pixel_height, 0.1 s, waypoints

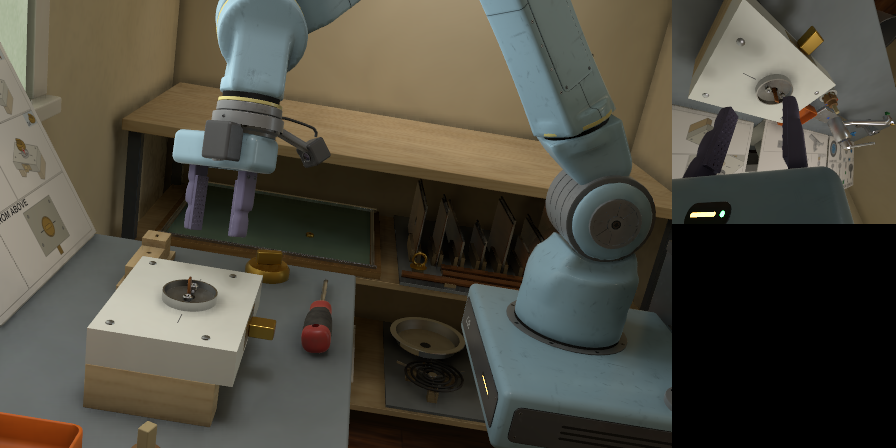R -60 260 708, 1 95 -31, 81 -19 -56, 48. Camera 411, 5 33 94, 99 -16 0

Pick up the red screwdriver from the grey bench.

R244223151504529491500
